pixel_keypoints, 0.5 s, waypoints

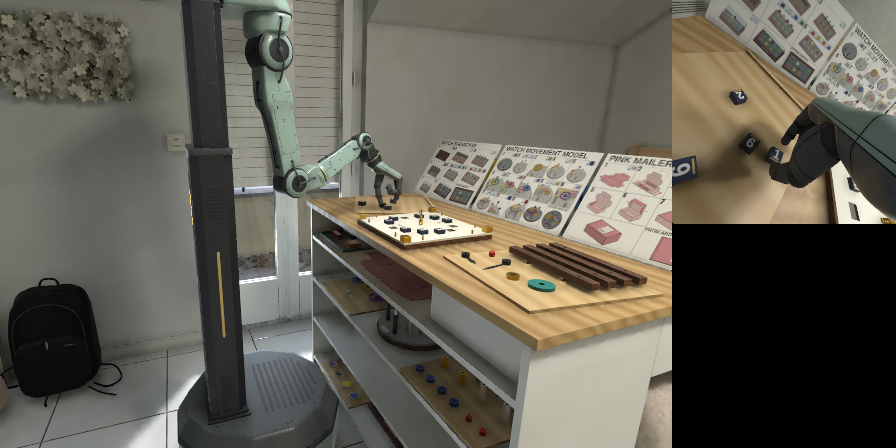R 210 -97 1648, -1 97 25, 98 -4 20, 22, tips 20 28 149, 20 84 150, 8 52 89, -14 49 79. Base. Camera 371, 0 -97 -25

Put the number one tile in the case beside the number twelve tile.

R552426503547469504553469502t500509500i500493500m500500500r500500499 B500500500
